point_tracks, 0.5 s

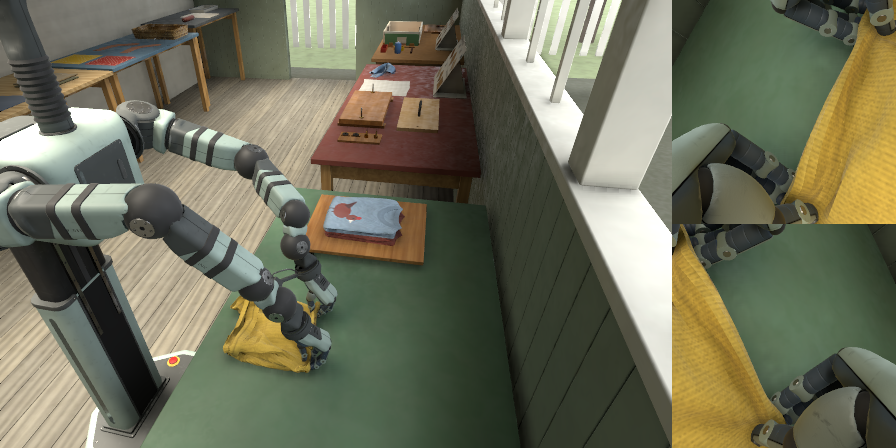R -58 305 947, -21 82 52, 96 9 26, 3, tips 13 27 105, 18 43 106, 3 42 106, -11 40 103. L -46 227 1059, -18 75 64, -89 -40 22, 3, tips 13 -25 105, 18 -41 105, 3 -40 106, -11 -38 103. Base. Camera 1610, -2 -82 -58
0: (319.7, 319.7, 0.884)
1: (304.6, 356.6, 0.944)
2: (314.3, 356.6, 0.950)
3: (0.013, 0.027, 0.105)
4: (0.018, 0.043, 0.106)
5: (0.003, 0.042, 0.106)
6: (-0.011, 0.040, 0.103)
10: (324.7, 280.7, 0.983)
11: (313.2, 309.7, 1.062)
12: (321.1, 313.7, 1.057)
13: (0.013, -0.025, 0.105)
14: (0.018, -0.041, 0.105)
15: (0.003, -0.040, 0.106)
16: (-0.011, -0.038, 0.103)
base: (0.000, 0.000, 0.000)

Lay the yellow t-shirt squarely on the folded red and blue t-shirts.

0: (316.6, 315.2, 0.874)
1: (303.5, 352.1, 0.937)
2: (312.1, 352.0, 0.941)
3: (0.018, 0.066, 0.084)
4: (0.015, 0.019, 0.093)
5: (0.004, 0.030, 0.099)
6: (-0.011, 0.039, 0.103)
10: (322.3, 274.5, 0.976)
11: (312.3, 305.2, 1.054)
12: (319.2, 308.6, 1.049)
13: (0.018, -0.064, 0.084)
14: (0.015, -0.020, 0.093)
15: (0.005, -0.027, 0.098)
16: (-0.010, -0.038, 0.103)
